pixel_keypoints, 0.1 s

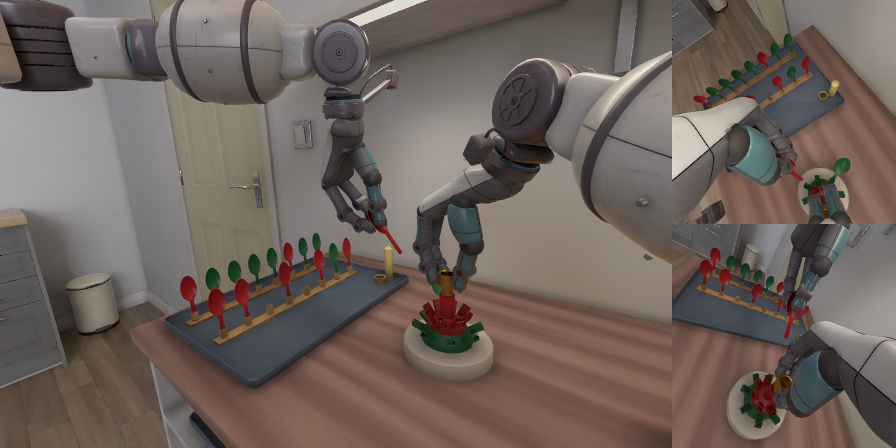R 167 76 483, 6 97 23, -42 -18 89, 17, tips 21 39 153, 34 77 154, 9 77 154. L 63 -9 544, 49 87 -9, 57 -40 -72, 0, tips 22 -50 153, 35 -61 154, 9 -65 154. Base. Camera 323, -7 -97 -23

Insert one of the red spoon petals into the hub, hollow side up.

R611456500616580513605573485t502520493i498491497m499491497 L502399500542486496532495503t505483493i496510495m499507496
